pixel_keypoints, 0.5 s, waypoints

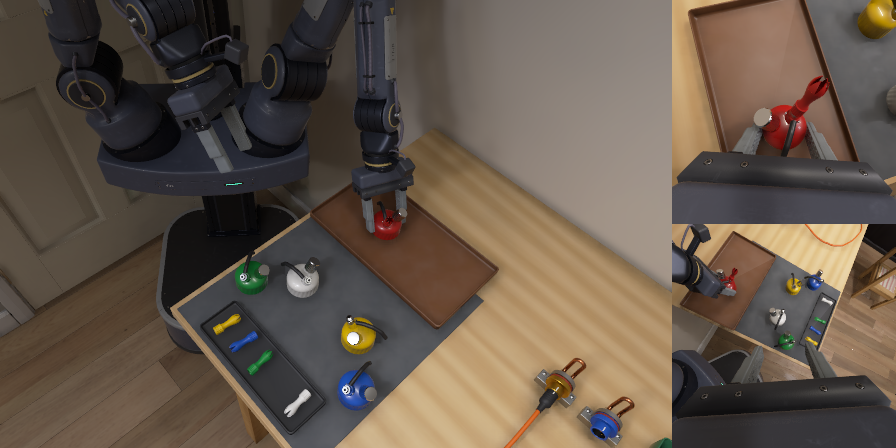R -159 -110 804, 34 80 50, -27 59 -76, 60. L 101 -6 1047, 12 87 47, -92 27 -28, 59. Camera 855, 6 -60 -80

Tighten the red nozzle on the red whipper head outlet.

R362286499 L544415505525507501570487507
